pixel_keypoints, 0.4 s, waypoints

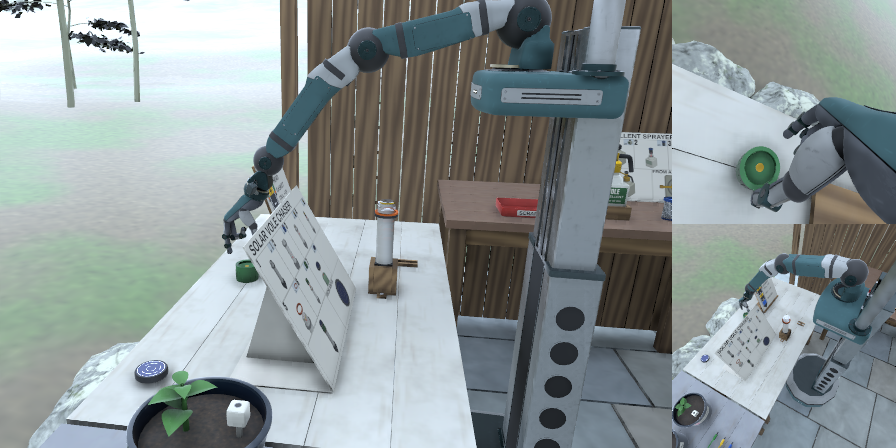R -241 60 1330, 17 98 8, -89 12 44, 52, tips 15 1 125, 15 92 126, 6 43 74. Base. Camera 561, 1 -95 -31

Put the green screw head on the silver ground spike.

R414491511420562506401558506t500500500i500500500m500500500 B500500500
